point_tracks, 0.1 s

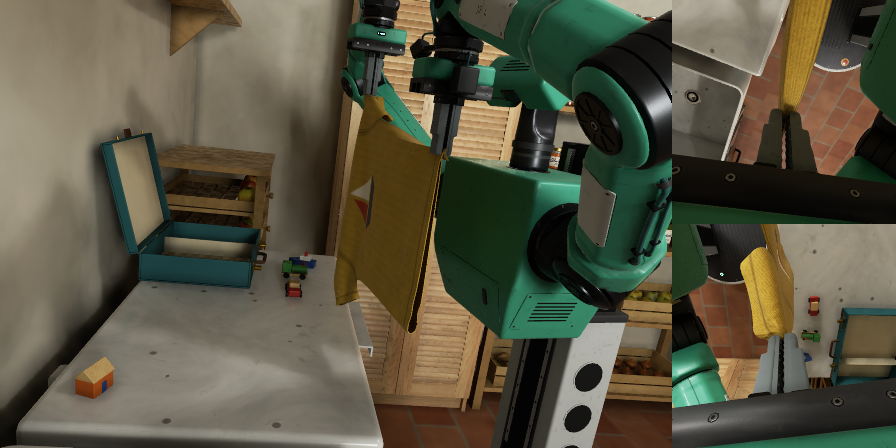R 71 -279 1021, -11 97 24, -96 -4 -29, 2. L 157 -115 737, -12 97 23, 95 5 30, 5. Base. Camera 473, 11 -97 -24
0: (377.2, 26.9, 0.993)
1: (374.4, 88.9, 1.024)
2: (364.3, 87.6, 1.018)
10: (454.1, 62.2, 0.710)
11: (447.6, 146.5, 0.741)
12: (432.9, 145.0, 0.733)
base: (0.000, 0.000, 0.000)

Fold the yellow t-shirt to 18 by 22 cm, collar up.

0: (376.4, 28.5, 0.994)
1: (373.1, 90.3, 1.025)
2: (364.1, 89.1, 1.019)
10: (452.6, 64.3, 0.710)
11: (446.5, 148.5, 0.741)
12: (431.1, 146.9, 0.734)
